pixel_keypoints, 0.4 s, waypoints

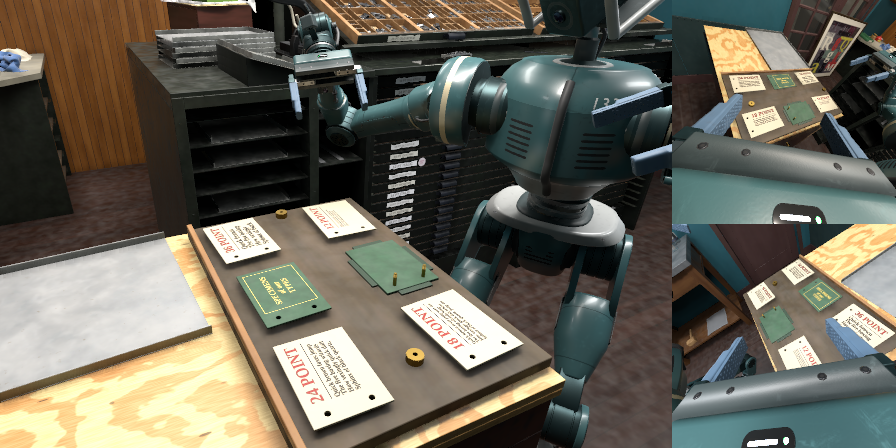R -8 -214 866, 16 86 -48, -99 15 -6, 110. L 317 -96 524, -90 29 32, 11 -57 82, 110. Base. Camera 490, 2 -89 -47

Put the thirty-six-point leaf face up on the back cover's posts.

R439329378503394420432426364
